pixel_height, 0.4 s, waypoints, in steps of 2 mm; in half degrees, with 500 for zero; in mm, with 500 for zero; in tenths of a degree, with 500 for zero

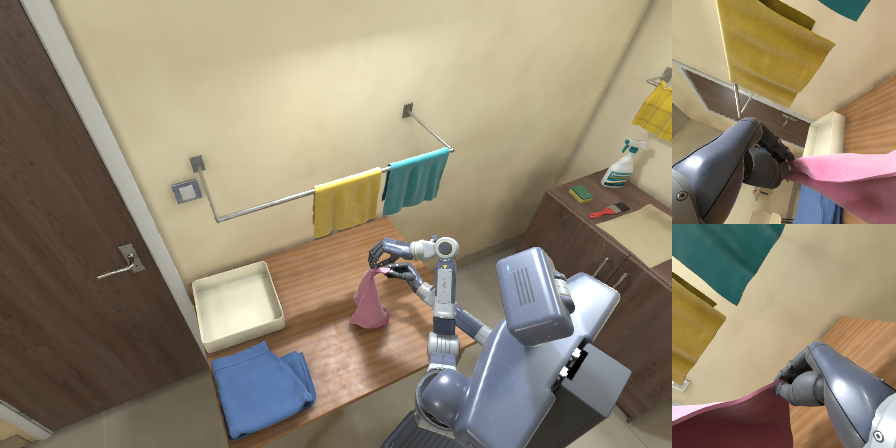R 192 1183 908, -99 -3 14, 14 -1 99, 0, tips 17 41 125, 21 53 127, 4 50 127, -13 47 121, -28 49 109. L 128 1021 809, -61 78 -18, 72 44 -53, 1, tips 16 -37 125, 22 -53 126, 4 -54 126, -12 -47 122, -28 -49 109. Base. Camera 2159, 0 72 70, 100 0 0

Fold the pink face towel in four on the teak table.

R387269488499494498500t503540478i498476489m501487493r500500500l500500500 L374264567503502500499t505461479i497525488m500511494r500500500l500500500 B500499500
